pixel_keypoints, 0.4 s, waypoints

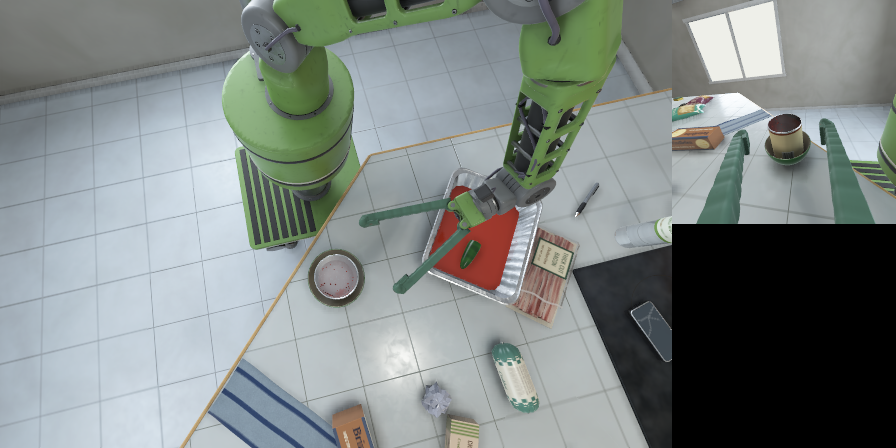R 101 67 590, -86 47 20, -44 -88 21, 140. Camera 769, 0 -23 -97

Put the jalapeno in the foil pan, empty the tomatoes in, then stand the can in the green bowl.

R600502487567590486533492487
